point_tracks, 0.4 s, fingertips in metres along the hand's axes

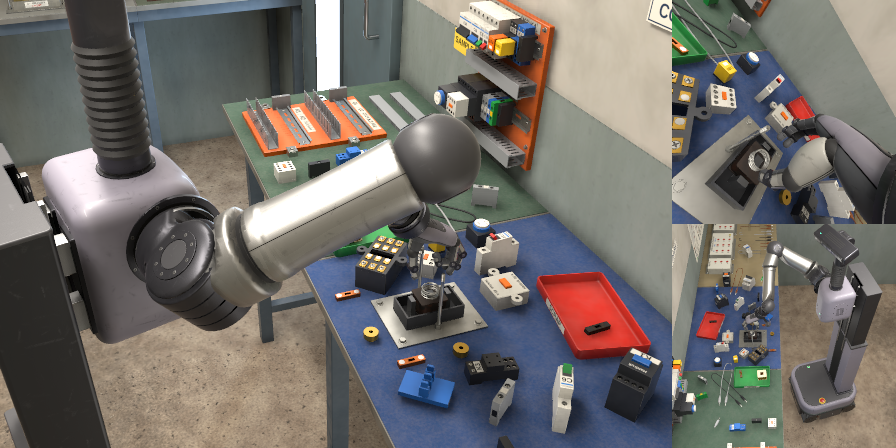R 155 74 1146, 0 83 55, 95 -18 27, 44, tips 13 11 104, 20 68 105, 5 68 105, -9 34 56. Base. Camera 792, 0 -83 -55
0: (436.9, 205.6, 1.080)
1: (412.9, 272.4, 1.138)
2: (449.0, 264.7, 1.155)
3 thumb: (0.013, 0.011, 0.104)
4 index: (0.020, 0.068, 0.105)
5 middle: (0.005, 0.068, 0.105)
6 ring: (-0.009, 0.034, 0.056)
base: (0.000, 0.000, 0.000)

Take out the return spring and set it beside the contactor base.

0: (435.7, 223.9, 1.099)
1: (412.0, 288.8, 1.156)
2: (447.8, 281.0, 1.174)
3 thumb: (0.013, 0.011, 0.105)
5 middle: (0.005, 0.067, 0.105)
